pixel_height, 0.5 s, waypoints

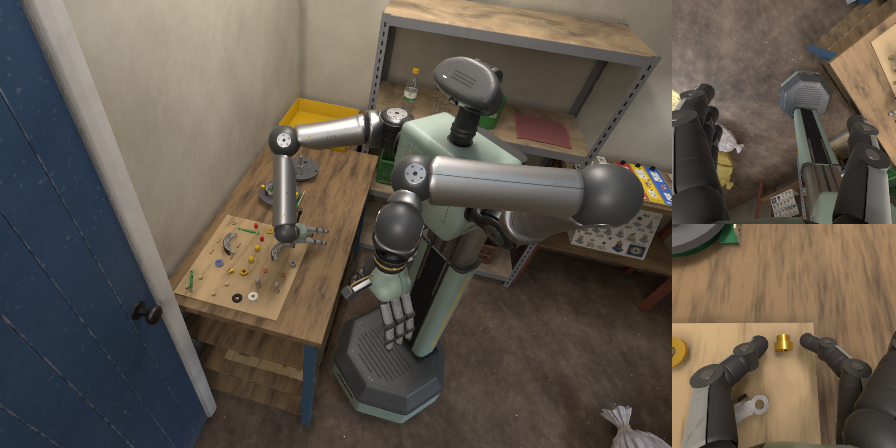R -55 1090 1054, 17 71 69, 98 -5 -19, 32, tips 0 -26 145, 23 103 129, 0 24 147, -23 103 129. L 132 638 419, 0 100 0, -51 0 86, 126, tips 0 76 145, 23 -74 147, 0 -74 147, -23 -74 147. Base. Camera 1135, 6 70 71, 100 -8 0

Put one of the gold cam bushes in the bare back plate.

R300235026500501500501t500500500i500500500m500500500r500500500 L376308497 B500500500
